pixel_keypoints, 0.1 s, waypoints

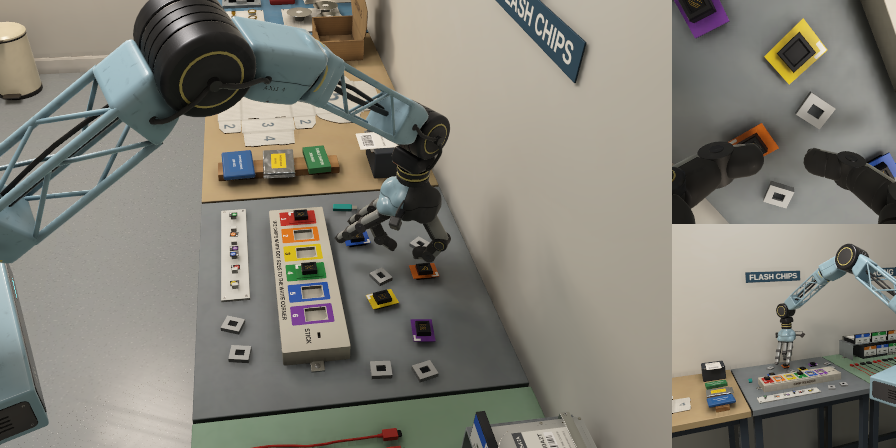R 136 54 1266, -2 78 62, -90 -28 33, 33, tips 0 -29 158, 30 125 157, 0 27 160, -30 125 157. Camera 899, 1 -78 -62

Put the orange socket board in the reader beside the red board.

R592472510600542518572545501t500500500i500500500m500500500r500499500
